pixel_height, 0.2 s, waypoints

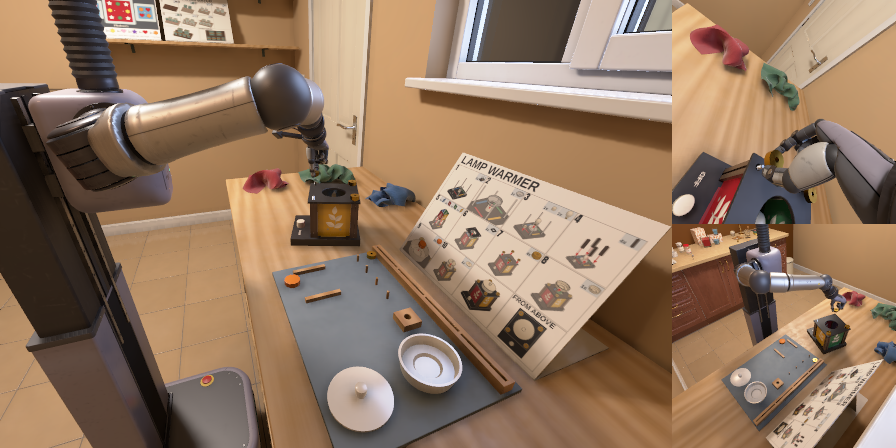R -53 284 864, 0 100 0, 25 0 97, 10, tips 15 23 104, 15 53 105, 6 38 53, -9 37 47. Base. Camera 458, 1 47 88, 100 -2 0

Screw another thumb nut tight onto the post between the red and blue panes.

R315171175499500497490t502519494i501481493m500500501r500500500 B500500500
